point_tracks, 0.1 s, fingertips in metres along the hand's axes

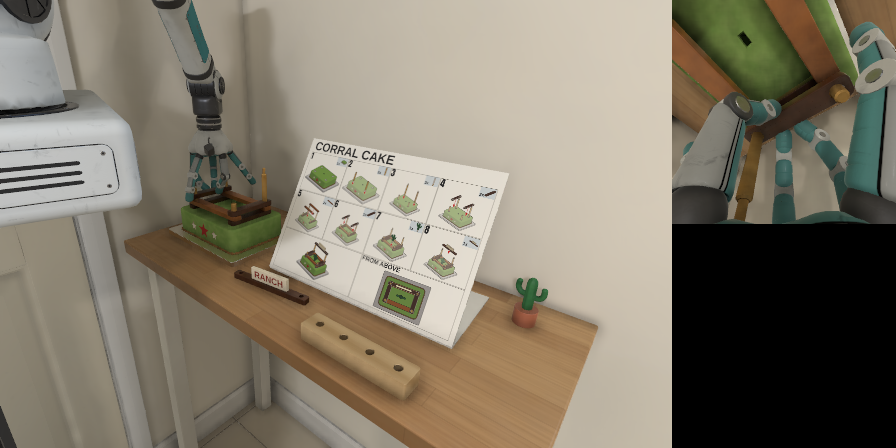R -317 -96 1039, -4 93 38, -77 -27 58, 21, tips 0 -18 146, 89 -29 145, 11 15 146, -11 15 146, -100 -32 140. Base. Camera 1257, 3 -92 -39
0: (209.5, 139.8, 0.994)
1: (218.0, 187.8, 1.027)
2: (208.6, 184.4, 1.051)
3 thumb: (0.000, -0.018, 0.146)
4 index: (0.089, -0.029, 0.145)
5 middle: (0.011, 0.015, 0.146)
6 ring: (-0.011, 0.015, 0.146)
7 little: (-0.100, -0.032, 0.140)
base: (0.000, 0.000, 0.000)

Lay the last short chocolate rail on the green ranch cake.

0: (209.5, 140.7, 0.994)
1: (216.3, 188.1, 1.031)
2: (210.2, 185.9, 1.047)
3 thumb: (0.000, -0.005, 0.139)
5 middle: (0.009, 0.005, 0.142)
6 ring: (-0.009, 0.004, 0.142)
7 little: (-0.100, -0.032, 0.141)
